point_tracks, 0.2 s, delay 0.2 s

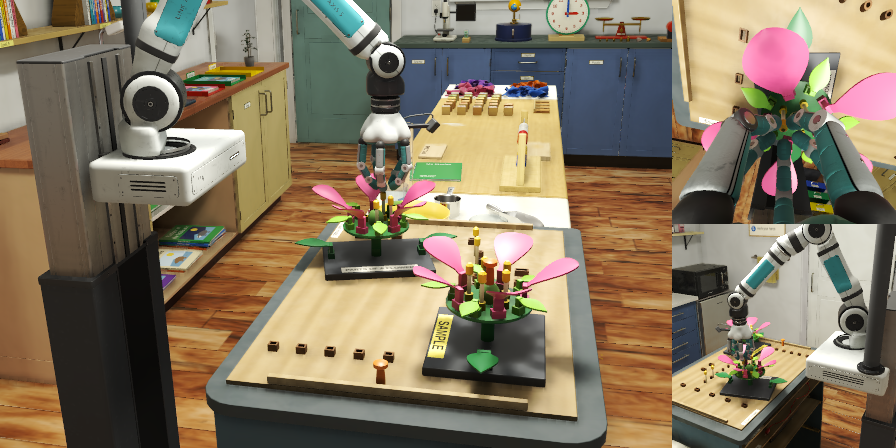R 103 -87 1632, 2 95 32, -78 21 -59, 21, tips 0 -18 146, 17 -6 146, 11 15 146, -11 15 146, -18 -6 146. Base. Camera 634, -3 -94 -33
0: (384.3, 124.7, 1.594)
1: (391.4, 179.7, 1.644)
2: (376.8, 183.3, 1.620)
3: (0.000, -0.018, 0.146)
4: (0.017, -0.006, 0.146)
5: (0.011, 0.015, 0.146)
6: (-0.011, 0.015, 0.146)
7: (-0.018, -0.006, 0.146)
base: (0.000, 0.000, 0.000)

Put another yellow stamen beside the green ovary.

0: (428.1, 111.9, 1.580)
1: (434.0, 167.8, 1.630)
2: (419.8, 171.3, 1.606)
4: (0.018, -0.006, 0.147)
6: (-0.011, 0.015, 0.147)
7: (-0.018, -0.006, 0.147)
